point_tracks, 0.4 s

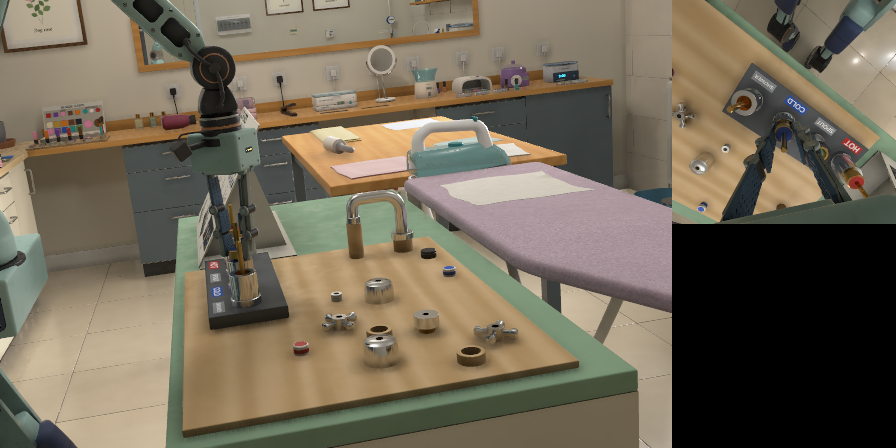R -160 30 1299, 11 96 25, -87 -3 49, 31. Base. Camera 436, -10 -96 -24
0: (225.8, 169.0, 1.269)
1: (248.9, 242.4, 1.286)
2: (223.4, 241.1, 1.311)
base: (0.000, 0.000, 0.000)

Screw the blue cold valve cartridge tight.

0: (225.7, 169.6, 1.270)
1: (238.9, 245.2, 1.280)
2: (233.5, 239.6, 1.318)
